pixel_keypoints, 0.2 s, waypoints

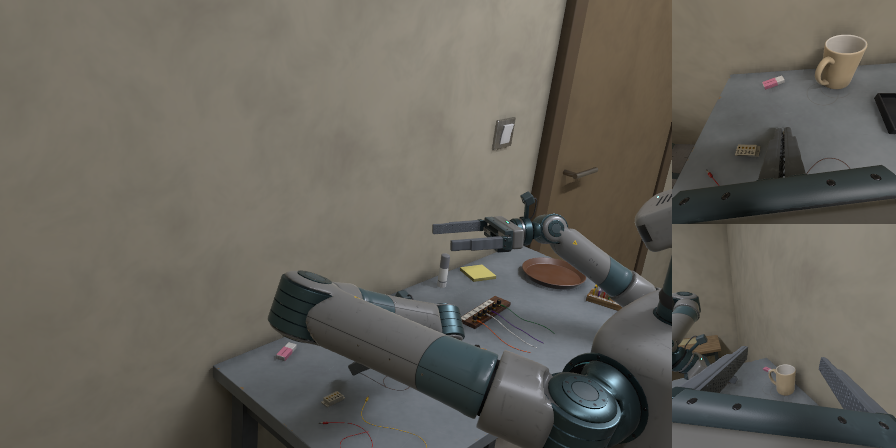R 260 30 1673, -99 7 -15, -17 -26 95, 128. L 45 307 1519, -62 44 65, 62 -25 75, 3. Camera 913, 7 -92 -39

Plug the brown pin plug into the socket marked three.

R657512500619531500599505500 L546662494519703489515708493
